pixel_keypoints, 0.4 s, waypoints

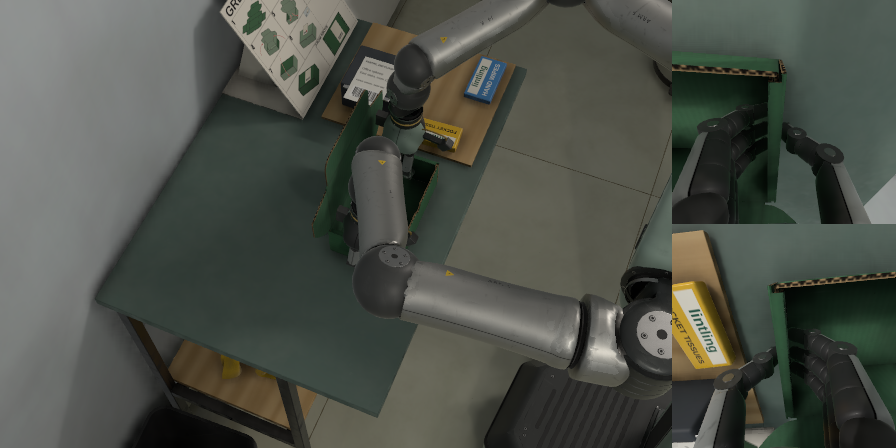R 131 -124 1840, 2 49 87, -41 80 -44, 5, tips 0 -10 144, 23 12 146, 0 12 146, -23 12 147. L 44 59 1747, -6 52 85, -41 77 -50, 5, tips 0 1 144, 23 -22 146, 0 -22 146, -23 -22 146. Base. Camera 2371, -5 -51 -86

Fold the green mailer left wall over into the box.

R567352500566400499562410501t500501500i500500501m500499500r500499500 L528496501520552501524540500t500500499i500501500m500501500r500501500 B500500500
